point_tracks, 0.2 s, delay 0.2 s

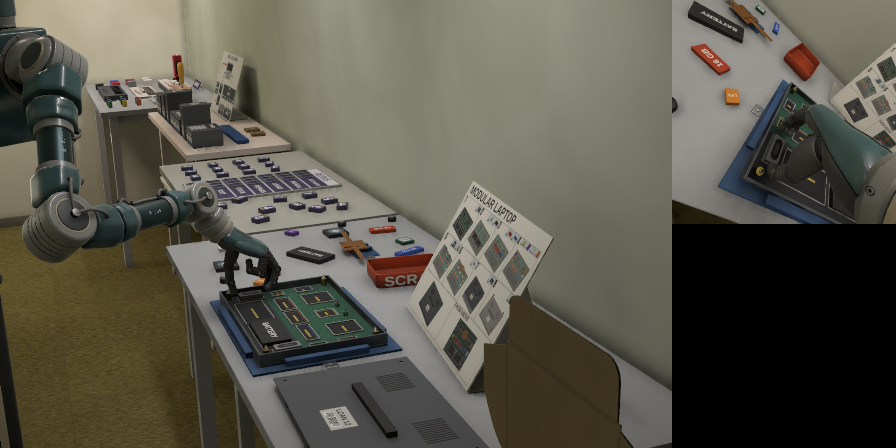R -176 128 1954, 4 96 28, 95 -13 30, 55, tips 16 11 125, 24 82 126, 7 81 125, -10 42 58, -22 40 53. Base. Camera 704, -4 -96 -28
0: (245.9, 229.5, 1.921)
1: (232.0, 287.8, 1.943)
2: (267.4, 282.4, 1.965)
3: (0.016, 0.011, 0.125)
4: (0.024, 0.082, 0.126)
5: (0.007, 0.081, 0.125)
6: (-0.010, 0.042, 0.058)
7: (-0.022, 0.040, 0.053)
base: (0.000, 0.000, 0.000)

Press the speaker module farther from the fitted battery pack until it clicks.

0: (256.0, 225.3, 1.924)
1: (248.2, 284.2, 1.951)
2: (282.6, 275.6, 1.971)
3: (0.015, 0.013, 0.125)
5: (0.006, 0.081, 0.125)
6: (-0.010, 0.041, 0.065)
7: (-0.021, 0.039, 0.058)
